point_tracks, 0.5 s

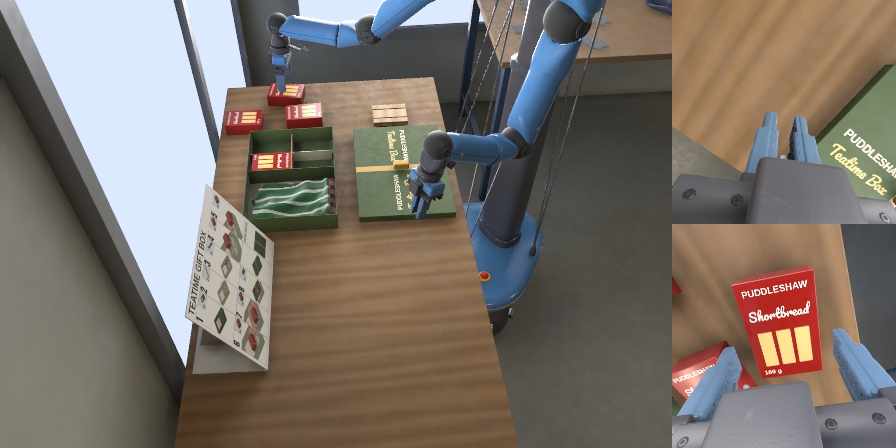R -188 -528 2233, 5 67 74, 14 -74 66, 93. L 229 -36 1700, -14 74 66, -52 -62 59, 16. Base. Camera 1397, -4 -66 -75
0: (280.0, 50.1, 2.144)
1: (280.7, 88.1, 2.196)
2: (286.7, 70.0, 2.270)
10: (427.4, 176.2, 1.621)
11: (413.4, 206.2, 1.710)
12: (421.1, 214.1, 1.689)
base: (0.000, 0.000, 0.000)

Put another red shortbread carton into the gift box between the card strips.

0: (280.2, 50.9, 2.145)
1: (280.7, 88.8, 2.197)
2: (286.7, 70.7, 2.272)
10: (427.5, 176.2, 1.620)
11: (413.5, 206.3, 1.710)
12: (421.2, 214.1, 1.689)
